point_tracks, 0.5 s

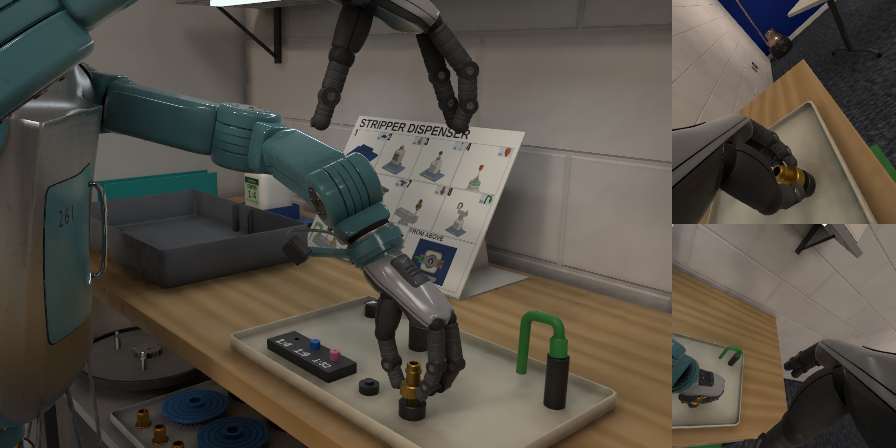R 46 -93 591, -1 97 23, 100 -2 10, 96, tips 15 -12 123, 21 106 124, 4 106 125. L 83 169 739, -1 97 24, -81 -15 56, 19, tips 15 -29 124, 24 -62 125, 7 -63 125. Base. Camera 381, 1 -97 -23
0: (392.3, -32.6, 0.563)
1: (321.5, 115.2, 0.585)
2: (454.7, 115.0, 0.597)
3: (0.015, -0.012, 0.123)
4: (0.021, 0.106, 0.124)
5: (0.004, 0.106, 0.125)
10: (416.5, 274.2, 0.710)
11: (396.8, 375.6, 0.750)
12: (428.4, 385.5, 0.728)
13: (0.015, -0.029, 0.124)
14: (0.024, -0.062, 0.125)
15: (0.007, -0.063, 0.125)
base: (0.000, 0.000, 0.000)

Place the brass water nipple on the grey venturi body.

0: (392.2, -32.7, 0.563)
1: (321.4, 115.2, 0.585)
2: (454.6, 115.0, 0.597)
10: (417.8, 249.7, 0.704)
11: (403.9, 355.0, 0.739)
12: (423.5, 360.7, 0.726)
13: (0.016, -0.040, 0.122)
14: (0.023, -0.056, 0.123)
15: (0.006, -0.058, 0.123)
